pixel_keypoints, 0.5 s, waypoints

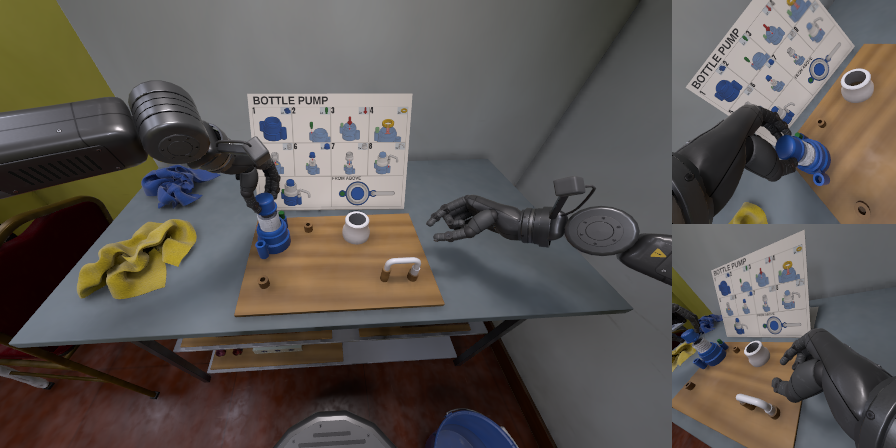R 204 10 476, -82 43 38, -5 -71 70, 13, tips 15 27 124, 15 67 126, 7 44 74, -10 40 66, -21 39 60. L -149 -50 487, 0 70 72, -33 68 -66, 32, tips 15 -22 124, 24 -69 125, 7 -69 125, -10 -43 56, -22 -42 51. Base. Head -3 37. Camera 461, 1 -70 -72

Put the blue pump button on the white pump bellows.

R663465499602514504597499496t500500500i500500500m500500500r500500499l500500500 L414393529425478534433462513t501486497i499506498m500507498r500500500l500500500 B500500500 E499500
